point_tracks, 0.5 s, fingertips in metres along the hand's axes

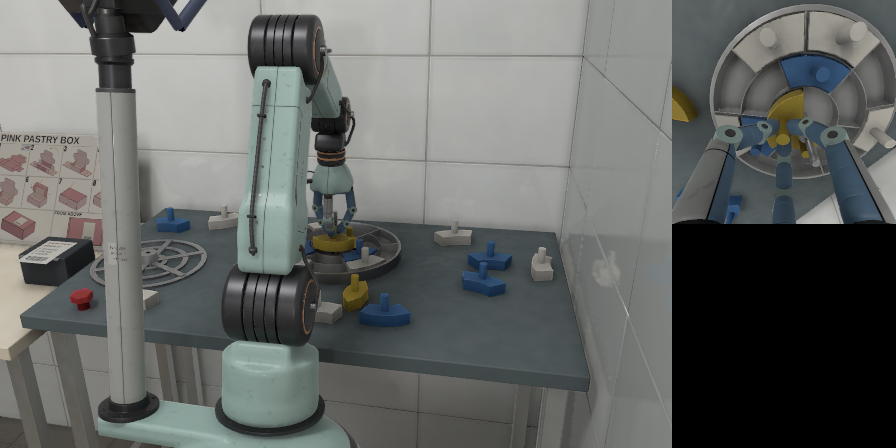R -7 10 1366, 2 93 38, 20 -37 91, 9, tips 0 -14 146, 10 6 146, -11 6 146. Base. Camera 600, -2 -93 -37
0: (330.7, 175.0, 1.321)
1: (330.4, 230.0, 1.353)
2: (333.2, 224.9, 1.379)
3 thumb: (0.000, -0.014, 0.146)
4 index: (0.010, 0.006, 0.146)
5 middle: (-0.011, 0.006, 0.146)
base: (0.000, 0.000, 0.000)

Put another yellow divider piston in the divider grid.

0: (330.3, 178.8, 1.326)
1: (330.9, 232.7, 1.362)
2: (332.9, 229.2, 1.380)
3 thumb: (0.000, -0.003, 0.140)
4 index: (-0.005, -0.003, 0.136)
5 middle: (0.004, -0.002, 0.137)
